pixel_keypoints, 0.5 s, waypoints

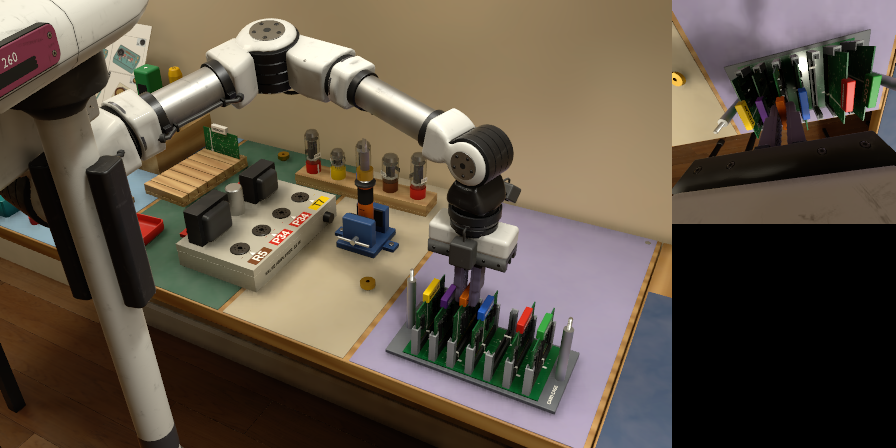R 188 101 1002, 4 83 55, 86 25 -44, 9. Base. Camera 751, -4 -83 -55

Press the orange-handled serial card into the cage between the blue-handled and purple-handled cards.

R634526518621624515634631518
